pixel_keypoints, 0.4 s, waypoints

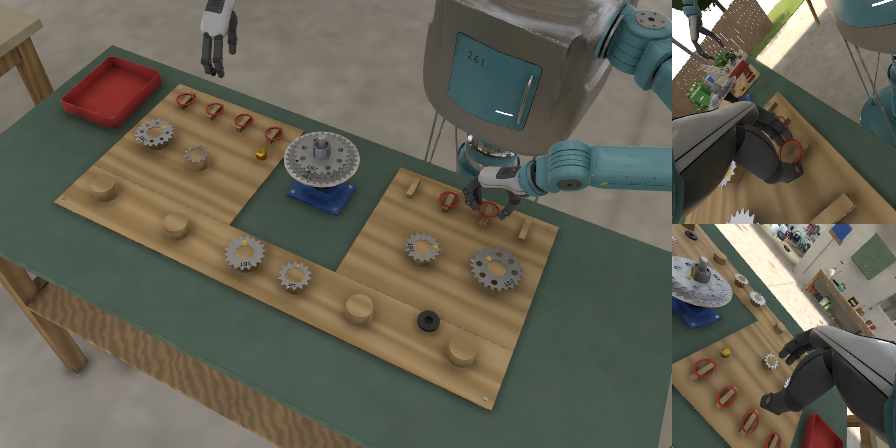R -228 -336 1237, -2 62 79, -30 75 -59, 62, tips 15 8 124, 24 85 125, 6 85 125. L 306 -33 1206, -3 61 79, 84 44 -31, 38, tips 15 -19 124, 24 -71 125, 6 -72 125. Base. Camera 960, 2 -62 -79

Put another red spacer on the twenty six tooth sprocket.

R381176500397236501379273498t500499500i501500500m500500500 L670393475665464479645451476t500497499i500502499m500501500 B500500500
